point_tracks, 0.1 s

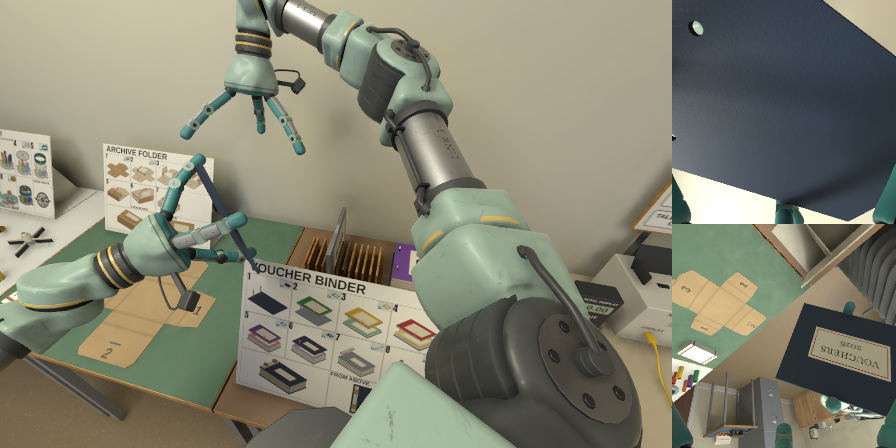R -162 -150 571, -15 91 39, 5 40 -91, 142, tips 0 -109 127, 95 55 129, -95 55 129. L -154 -23 461, 82 -48 32, 12 69 72, 142, tips 0 99 134, 87 -50 135, -86 -50 135. Base. Head -49 40. Camera 724, 0 -76 -65
0: (251.9, 74.1, 0.524)
1: (257.6, 137.6, 0.645)
2: (239.3, 152.0, 0.497)
3: (0.000, -0.109, 0.127)
4: (0.095, 0.055, 0.129)
5: (-0.095, 0.055, 0.129)
10: (154.8, 247.7, 0.422)
11: (251.0, 242.1, 0.519)
12: (212.3, 164.3, 0.402)
13: (0.000, 0.099, 0.134)
14: (0.087, -0.050, 0.135)
15: (-0.086, -0.050, 0.135)
base: (0.000, 0.000, 0.000)
head: (-0.853, 0.704)

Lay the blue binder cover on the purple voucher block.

0: (282.6, 82.3, 0.526)
1: (278.7, 153.1, 0.628)
2: (244.9, 144.6, 0.469)
10: (167.5, 249.4, 0.406)
11: (273.3, 230.9, 0.463)
12: (193.3, 145.1, 0.375)
13: (-0.001, 0.093, 0.137)
14: (0.080, -0.046, 0.140)
15: (-0.082, -0.044, 0.139)
